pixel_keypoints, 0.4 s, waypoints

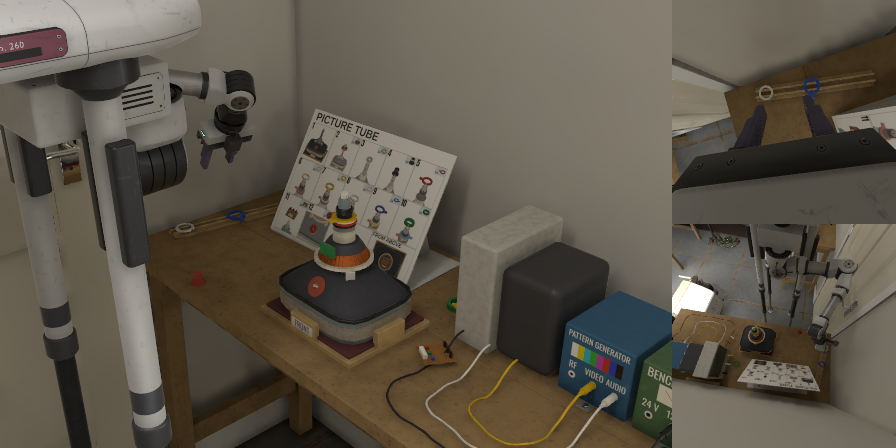R -265 -144 1833, -31 56 77, 81 -26 52, 52. Base. Camera 1635, 0 -90 -44

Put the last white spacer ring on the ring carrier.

R374400539341456523360439533 B500500500
